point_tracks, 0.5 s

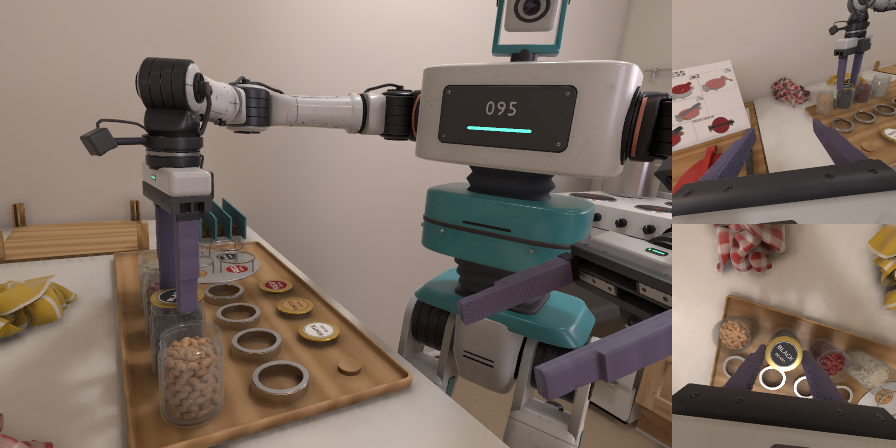R -209 88 565, -6 97 24, -60 -22 77, 65. L 144 97 361, -94 33 -13, -21 -24 95, 104. Base. Camera 348, 6 -97 -24
0: (174.2, 200.7, 0.537)
1: (187.6, 301.9, 0.532)
2: (167.4, 279.5, 0.598)
10: (627.0, 287.7, 0.377)
11: (468.7, 306.0, 0.420)
12: (558.0, 381.0, 0.303)
base: (0.000, 0.000, 0.000)

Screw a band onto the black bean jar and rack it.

0: (174.7, 195.7, 0.536)
1: (189.9, 298.9, 0.527)
2: (166.5, 273.6, 0.602)
